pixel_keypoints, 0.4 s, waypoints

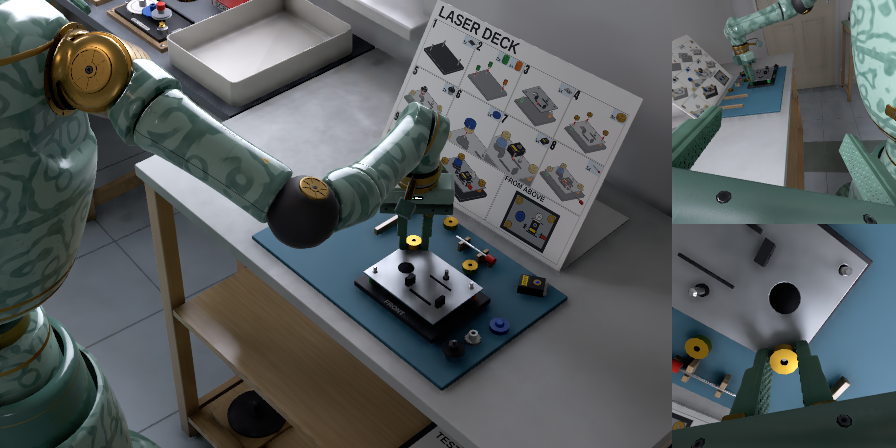R 123 27 1712, 0 76 65, -100 -3 4, 23. L -466 -324 1814, 72 59 -36, -68 70 -21, 110. Base. Camera 1195, 0 -76 -65

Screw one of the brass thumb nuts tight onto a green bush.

R580433500580527497573517504 L179156500 B500500500
